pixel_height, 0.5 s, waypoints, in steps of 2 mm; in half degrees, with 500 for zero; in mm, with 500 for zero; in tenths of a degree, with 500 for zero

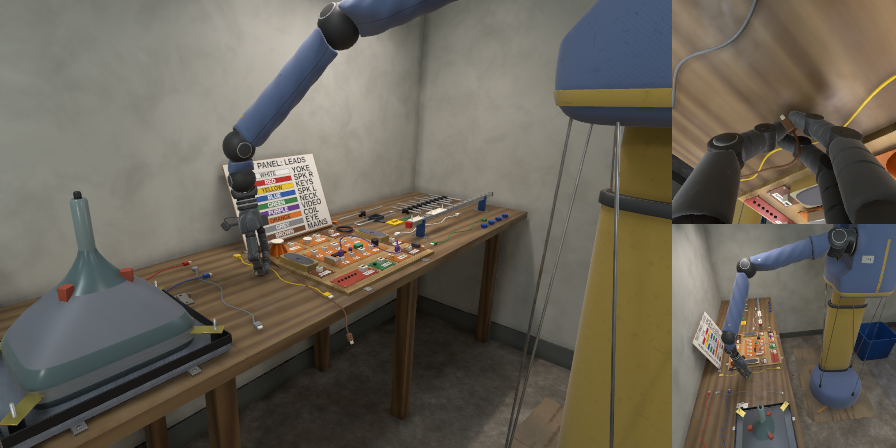R -218 482 1137, 19 97 -18, 3 18 98, 0, tips 0 -7 175, 15 14 180, -15 1 174. Base. Camera 1232, 0 29 96, 100 0 0

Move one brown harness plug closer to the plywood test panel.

R260268375500500500526t500481502i500511498m500524504 B500500500
